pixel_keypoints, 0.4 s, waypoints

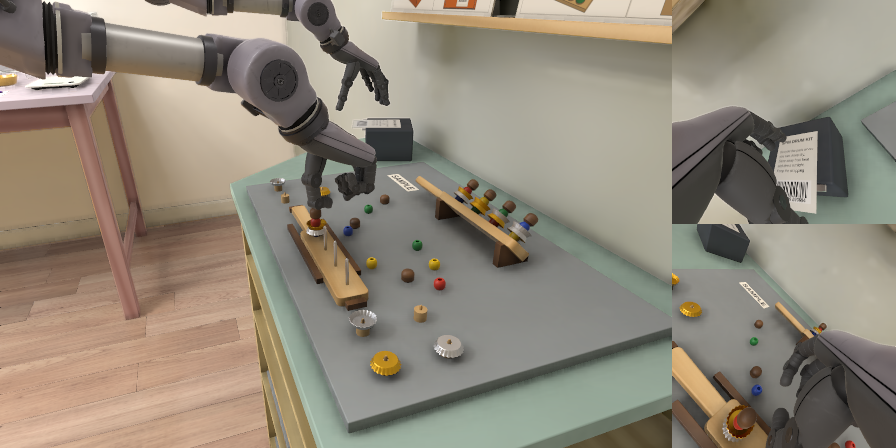R 6 -26 668, 2 89 45, 84 -26 48, 13, tips 16 27 108, 23 66 109, 5 43 74, -11 40 65, -27 38 59. L 61 -280 1057, 2 89 45, -90 22 -39, 96, tips 15 12 123, 26 -105 124, 5 -106 125, -16 -106 122, -40 -102 103. Base. Camera 351, -2 -90 -45

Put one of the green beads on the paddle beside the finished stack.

R588406503575529497591516508t500499500i500501500m500500501r500500500l500500501 L525235500 B500500500
